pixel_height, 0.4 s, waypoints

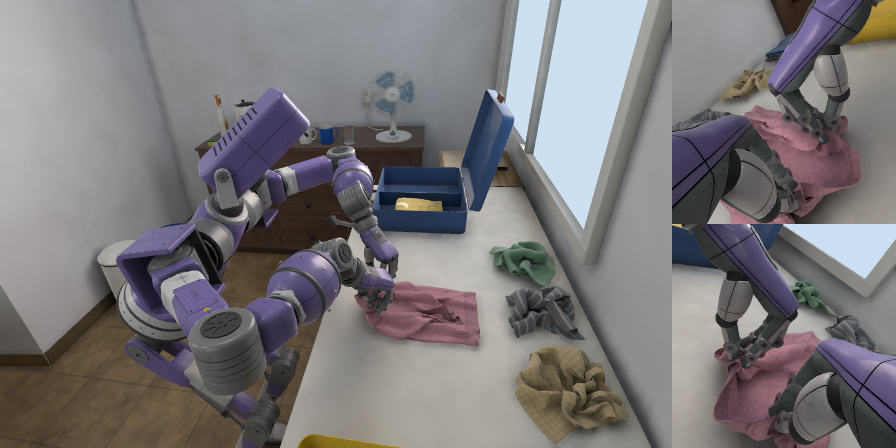R 44 631 722, -3 99 12, 94 -1 34, 0, tips 13 42 123, 22 50 126, 4 54 123, -12 47 122. L 63 632 805, -8 99 -10, -70 2 71, 0, tips 15 -37 125, 21 -52 126, 5 -52 124, -13 -47 122. Base. Camera 690, -4 49 87, 100 7 0

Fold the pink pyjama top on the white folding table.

R389294088501502496500t507534482i496476488m500494498r499500500 L393272087498498497500t505462480i497525488m500507496r500500500 B500500500
